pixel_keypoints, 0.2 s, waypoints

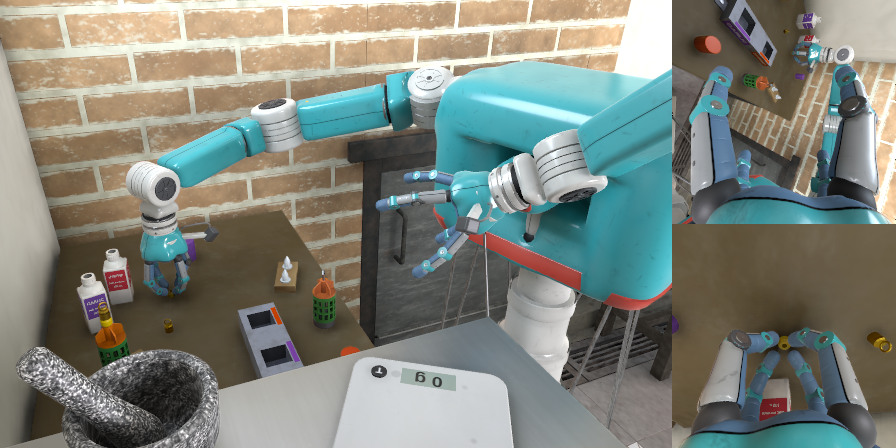R -317 120 993, -1 89 46, -56 38 -74, 19, tips 0 -17 122, 15 0 121, 0 15 121, -16 0 121. L 112 -2 730, -75 30 59, -66 -31 -68, 126, tips 0 73 123, 73 0 123, 0 -73 123, -73 0 123. Base. Camera 587, 0 -89 -46

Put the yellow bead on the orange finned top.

R326515503344588505326605500t500497502i504500502m500504502r497500502 L656454500 B500500500
